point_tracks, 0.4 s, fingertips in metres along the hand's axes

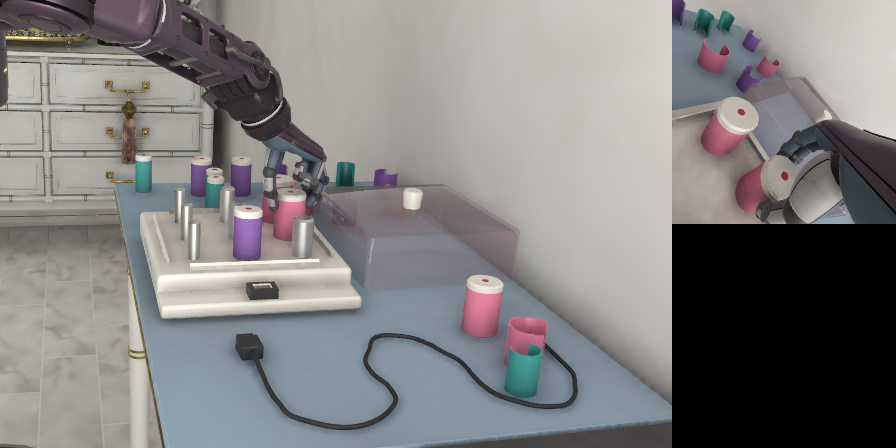R -59 -32 1181, -7 95 30, 82 -12 57, 38, tips 14 12 104, 21 64 105, 6 63 105, -9 35 47, -18 35 43. Base. Camera 418, 7 -95 -30
0: (295.8, 110.8, 1.145)
1: (272.4, 201.6, 1.164)
2: (309.1, 197.1, 1.197)
3 thumb: (0.014, 0.012, 0.104)
4 index: (0.021, 0.064, 0.105)
5 middle: (0.006, 0.063, 0.105)
6 ring: (-0.009, 0.035, 0.047)
7 little: (-0.018, 0.035, 0.043)
base: (0.000, 0.000, 0.000)

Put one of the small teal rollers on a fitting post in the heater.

0: (294.0, 91.4, 1.146)
1: (266.5, 182.9, 1.162)
2: (310.6, 178.1, 1.202)
3 thumb: (0.013, 0.007, 0.104)
4 index: (0.020, 0.071, 0.105)
5 middle: (0.006, 0.071, 0.105)
6 ring: (-0.009, 0.034, 0.051)
7 little: (-0.018, 0.034, 0.046)
